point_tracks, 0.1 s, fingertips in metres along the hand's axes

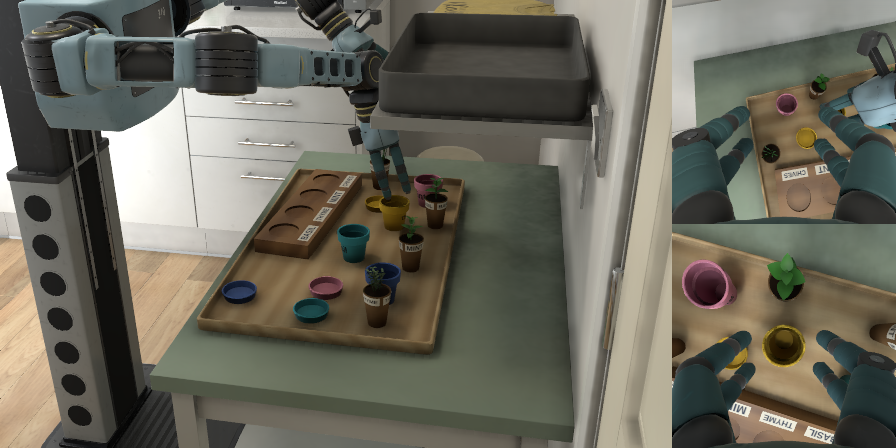R 109 -81 1519, 30 85 44, 4 44 -89, 61, tips 19 -39 131, 19 39 131, -19 39 131, -19 -39 131. L 94 -270 1598, 61 79 5, -46 40 -79, 65, tips 19 41 131, 19 -41 131, -19 -41 131, -19 41 131. Base. Camera 712, -2 -89 -45
0: (375.3, 121.6, 1.466)
1: (390.7, 171.1, 1.555)
2: (395.4, 188.4, 1.482)
3 thumb: (0.019, -0.039, 0.131)
4 index: (0.019, 0.039, 0.131)
5 middle: (-0.019, 0.039, 0.131)
6 ring: (-0.019, -0.039, 0.131)
10: (345.5, 37.3, 1.593)
11: (373.5, 92.0, 1.564)
12: (391.4, 80.3, 1.632)
13 thumb: (0.019, 0.041, 0.131)
14 index: (0.019, -0.041, 0.131)
15 middle: (-0.019, -0.041, 0.131)
16 ring: (-0.019, 0.041, 0.131)
base: (0.000, 0.000, 0.000)

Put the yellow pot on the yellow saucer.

0: (375.5, 126.0, 1.471)
1: (390.8, 175.1, 1.560)
2: (395.5, 192.5, 1.487)
3 thumb: (0.019, -0.038, 0.131)
10: (345.5, 37.2, 1.592)
11: (373.4, 92.0, 1.564)
12: (391.5, 80.3, 1.632)
14 index: (0.019, -0.041, 0.132)
15 middle: (-0.019, -0.041, 0.132)
16 ring: (-0.019, 0.041, 0.132)
